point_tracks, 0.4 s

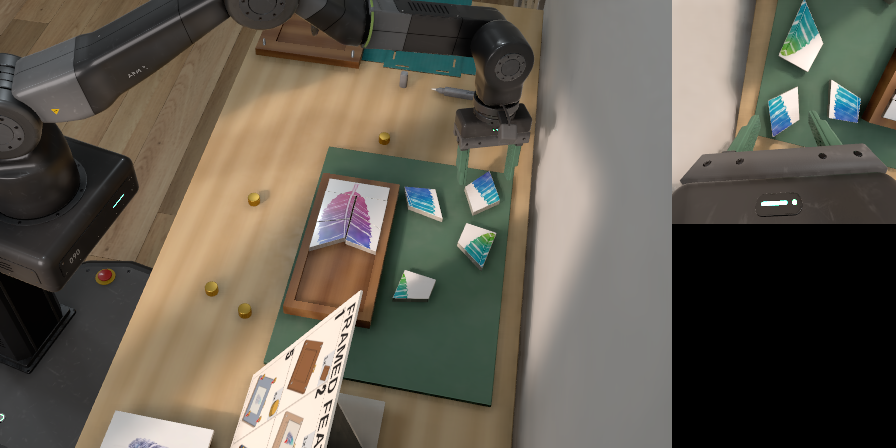R 247 -83 1335, 1 74 68, -99 10 -9, 69. Base. Camera 1039, 0 -63 -77
0: (493.2, 112.5, 1.253)
1: (510.7, 170.0, 1.339)
2: (458.1, 175.3, 1.330)
base: (0.000, 0.000, 0.000)

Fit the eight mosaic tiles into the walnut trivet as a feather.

0: (491.3, 124.8, 1.271)
1: (508.7, 180.8, 1.357)
2: (456.8, 186.1, 1.348)
